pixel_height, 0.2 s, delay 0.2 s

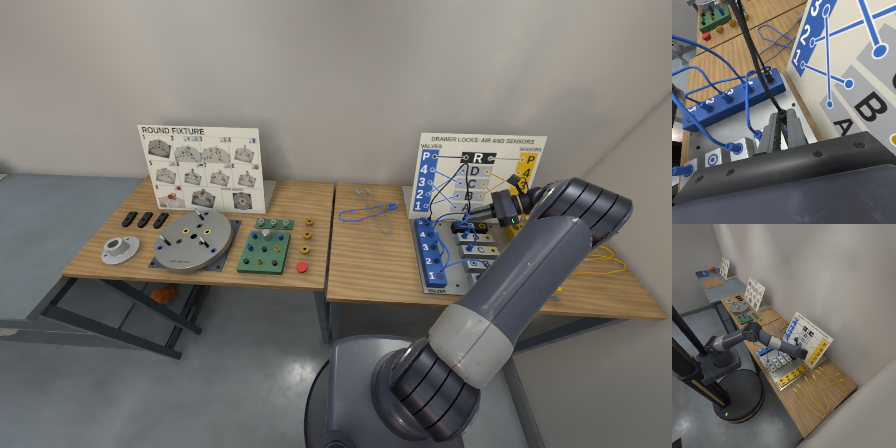R 439 573 497, -77 61 19, 23 0 97, 12. Base. Camera 663, 0 78 63, 100 0 0

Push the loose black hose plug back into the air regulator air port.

R467217081500500502488 B500500500
